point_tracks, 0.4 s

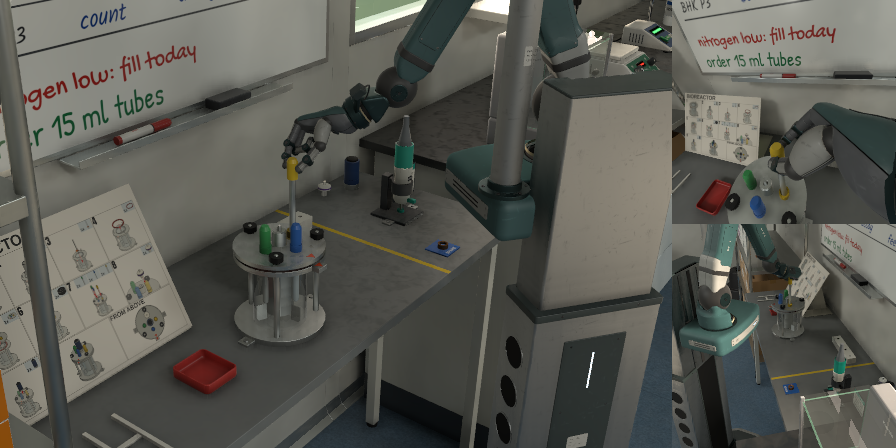R -79 -112 1629, -47 87 -17, -77 -30 57, 8, tips 15 30 124, 16 60 126, 7 45 62. Base. Camera 956, 2 -89 -45
0: (322.8, 107.9, 1.649)
1: (298.0, 164.7, 1.621)
2: (286.9, 160.8, 1.637)
3: (0.015, 0.030, 0.124)
4: (0.016, 0.060, 0.126)
5: (0.007, 0.045, 0.062)
base: (0.000, 0.000, 0.000)

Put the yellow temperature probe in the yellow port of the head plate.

0: (322.0, 143.4, 1.682)
1: (296.3, 199.1, 1.656)
2: (288.4, 196.1, 1.667)
3: (0.016, 0.043, 0.120)
4: (0.018, 0.047, 0.122)
